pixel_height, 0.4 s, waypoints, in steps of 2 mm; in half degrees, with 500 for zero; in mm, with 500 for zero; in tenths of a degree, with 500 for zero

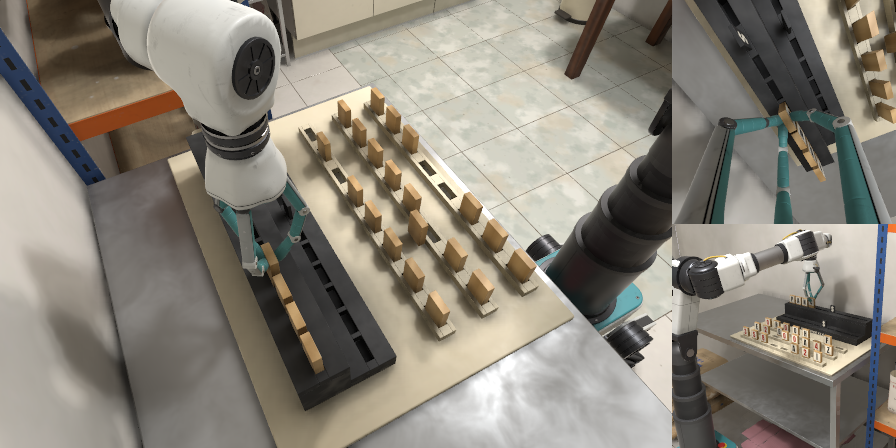R -114 492 299, -5 100 -4, 84 2 -54, 6, tips 0 -7 198, 15 8 199, -4 1 198. Base. Camera 1457, -4 81 58, 100 5 0

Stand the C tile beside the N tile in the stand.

R266262477500500500494t500509497i482489493m515493493 B500500500
